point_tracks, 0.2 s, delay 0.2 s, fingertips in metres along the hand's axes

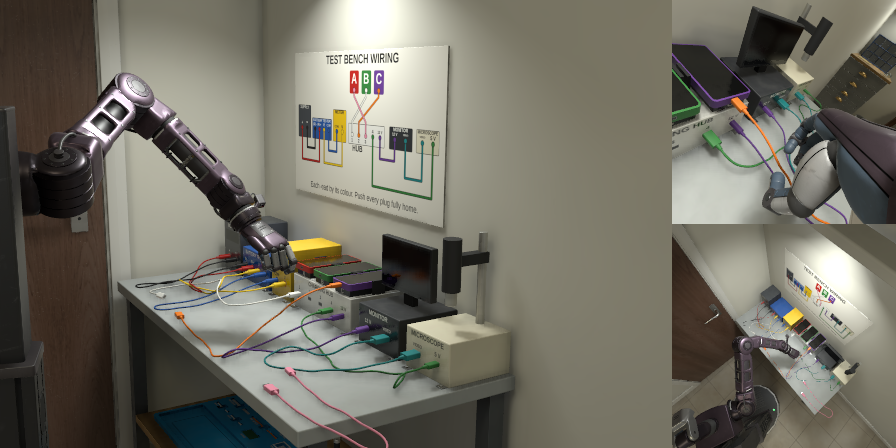R -113 102 1565, 17 94 31, 75 8 -65, 14, tips 14 21 90, 15 58 92, 5 36 62, -8 34 55, -18 33 49. Base. Camera 523, 0 -98 -19
0: (267.8, 217.9, 1.527)
1: (273.5, 272.3, 1.576)
2: (285.2, 274.3, 1.554)
3 thumb: (0.014, 0.021, 0.090)
4 index: (0.015, 0.058, 0.092)
5 middle: (0.005, 0.036, 0.062)
6 ring: (-0.008, 0.034, 0.055)
7 little: (-0.018, 0.033, 0.049)
base: (0.000, 0.000, 0.000)

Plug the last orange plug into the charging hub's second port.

0: (245.1, 218.5, 1.542)
1: (247.4, 271.6, 1.594)
2: (261.7, 272.8, 1.580)
